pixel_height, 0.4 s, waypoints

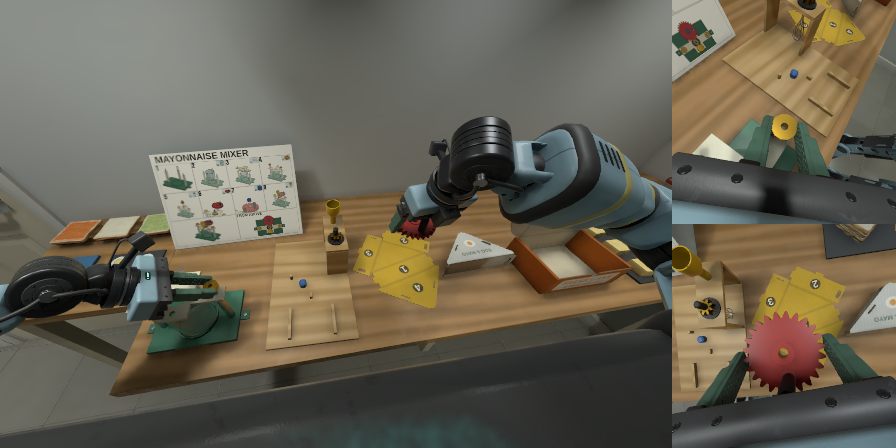R 170 331 347, -8 93 36, 97 -1 25, 89. L -274 424 248, 61 69 39, 55 -2 -83, 27. Base. Head -8 44. Camera 581, 0 70 72, 100 0 0

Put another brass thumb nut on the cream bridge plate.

R414222250500500500489 L206287153501501501490 E500500
